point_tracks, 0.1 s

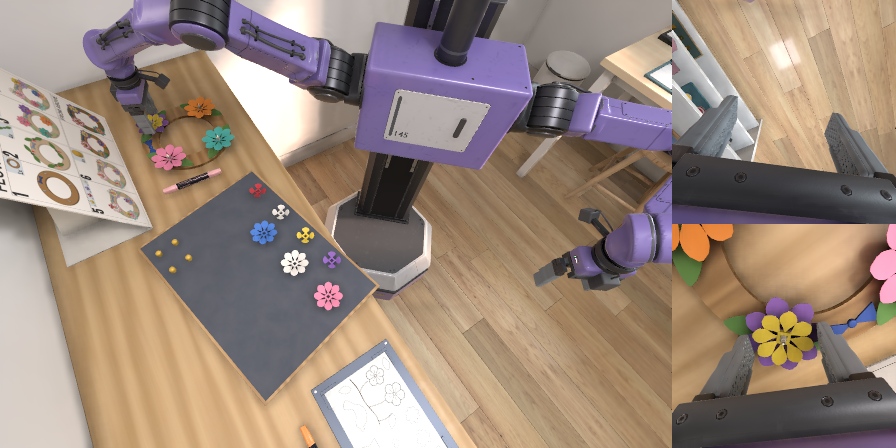R -519 -291 923, -6 47 88, 17 87 -46, 68. L 486 121 707, -5 48 88, 100 8 2, 94. Base. Camera 739, 6 -48 -88
0: (127.6, 81.9, 0.818)
1: (150.1, 107.3, 0.943)
2: (147.2, 130.3, 0.903)
10: (606.4, 258.4, 0.602)
11: (589.3, 281.9, 0.708)
12: (536.6, 277.7, 0.707)
base: (0.000, 0.000, 0.000)

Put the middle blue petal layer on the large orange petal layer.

0: (128.5, 78.9, 0.792)
1: (151.4, 105.4, 0.917)
2: (148.7, 129.0, 0.877)
10: (606.7, 258.5, 0.602)
11: (589.5, 282.1, 0.708)
12: (536.8, 277.8, 0.706)
